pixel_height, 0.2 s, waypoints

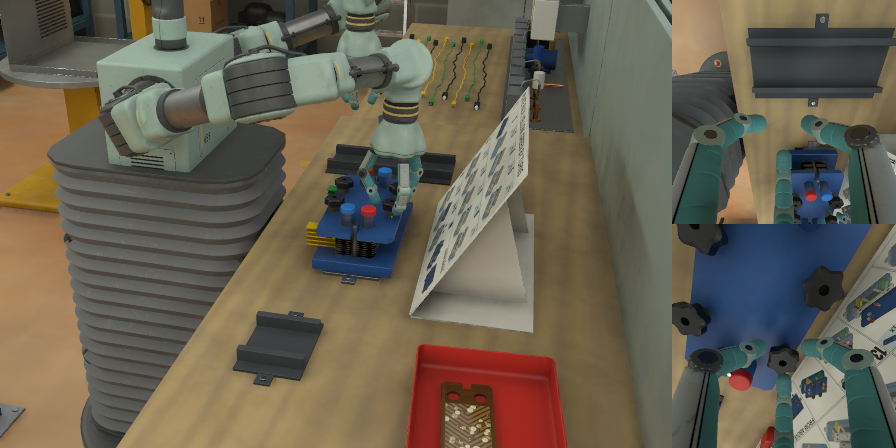R 107 585 1229, -4 100 -4, 95 3 -31, 43, tips 0 -30 147, 25 14 146, -25 15 147. L 53 518 1591, 0 100 -1, 96 0 29, 43, tips 0 29 147, 26 -15 146, -25 -15 146. Base. Camera 692, 1 46 89, 100 -1 0

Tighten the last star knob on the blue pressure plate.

R392200107500500500491t500505500i496498500m504498500 L357098175500500500501t500501500i500500500m500500500 B500500500
